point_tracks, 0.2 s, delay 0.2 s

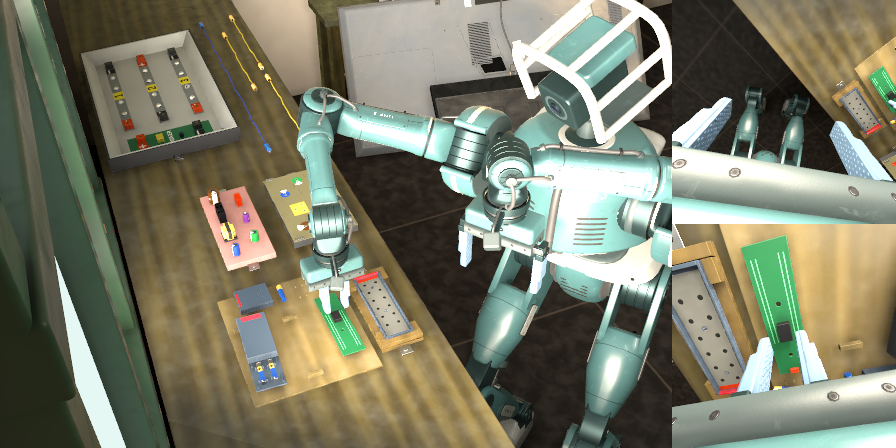R -1 154 1666, 7 76 64, -93 28 -24, 27. L 259 73 1348, 6 76 64, -82 -33 47, 110. Base. Camera 1241, -6 -76 -64
0: (330.3, 256.6, 1.589)
1: (345.7, 298.4, 1.672)
2: (323.4, 305.7, 1.660)
10: (504.1, 210.8, 1.270)
11: (462.6, 255.3, 1.378)
12: (537.6, 284.4, 1.317)
base: (0.000, 0.000, 0.000)

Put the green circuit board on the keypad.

0: (330.6, 263.6, 1.601)
1: (345.8, 304.8, 1.683)
2: (323.7, 312.1, 1.672)
10: (504.1, 210.9, 1.270)
11: (462.6, 255.3, 1.378)
12: (537.6, 284.4, 1.317)
